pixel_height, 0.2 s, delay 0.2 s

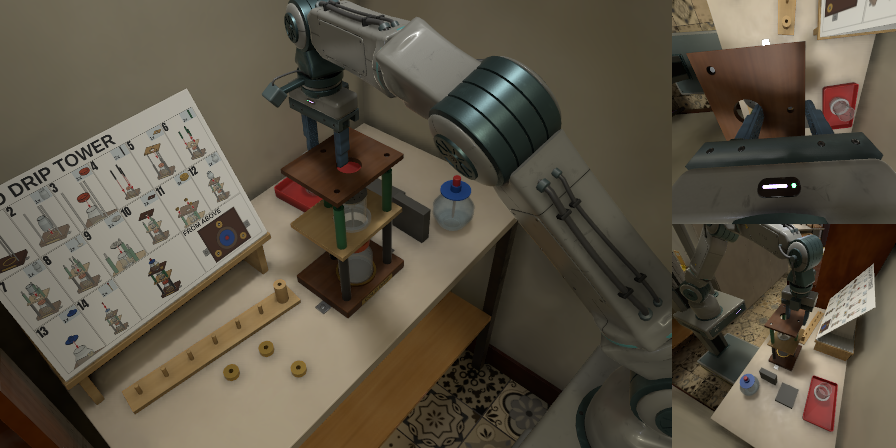R -53 549 728, -1 100 -2, -72 0 69, 59. Camera 844, -5 70 71, 100 7 0

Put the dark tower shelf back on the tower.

R326155285500500500490
